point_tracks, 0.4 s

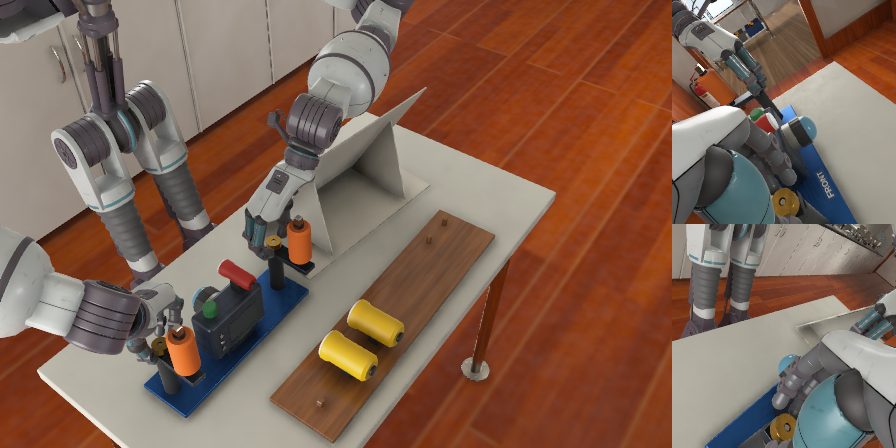R -301 200 1127, 1 71 70, 25 -68 69, 34, tips 22 31 153, 34 85 154, 9 85 155. L -123 29 1298, 0 70 71, 58 -58 58, 33, tips 21 -31 153, 34 -84 155, 9 -85 155. Base. Camera 1080, 0 -71 -70
0: (142.1, 295.8, 1.043)
1: (150.5, 353.9, 1.109)
2: (164.1, 328.4, 1.146)
3: (0.022, 0.031, 0.153)
4: (0.034, 0.085, 0.154)
5: (0.009, 0.085, 0.155)
10: (267.7, 192.4, 1.213)
11: (280.5, 229.9, 1.313)
12: (263.2, 246.0, 1.283)
13: (0.021, -0.031, 0.153)
14: (0.034, -0.084, 0.155)
15: (0.009, -0.085, 0.155)
base: (0.000, 0.000, 0.000)

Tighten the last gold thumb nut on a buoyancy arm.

0: (143.2, 295.6, 1.043)
1: (158.1, 354.0, 1.108)
2: (156.9, 328.2, 1.145)
4: (0.034, 0.085, 0.155)
10: (267.5, 191.7, 1.213)
11: (273.5, 228.2, 1.316)
12: (270.5, 247.7, 1.278)
